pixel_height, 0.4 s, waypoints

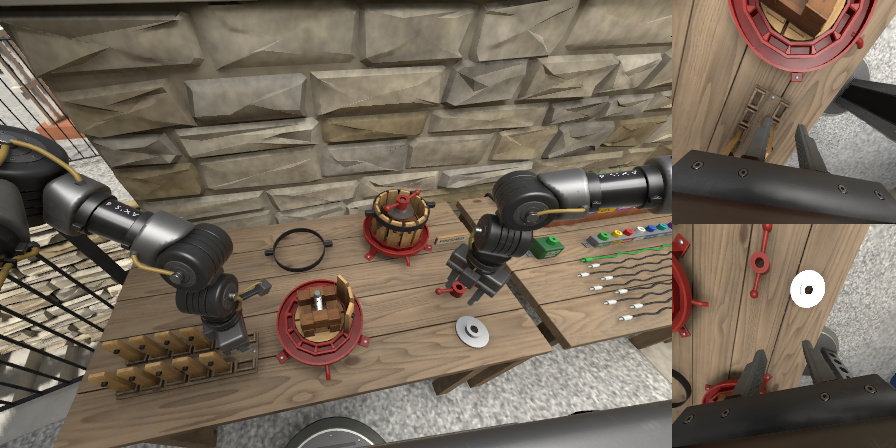R 306 566 308, -1 100 -1, 65 0 -76, 50. L -213 596 208, 0 100 0, 45 0 -89, 33. Base. Camera 777, 0 73 69, 100 0 0

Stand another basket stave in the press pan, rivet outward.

R460290211500500500500 L201351163500531500500
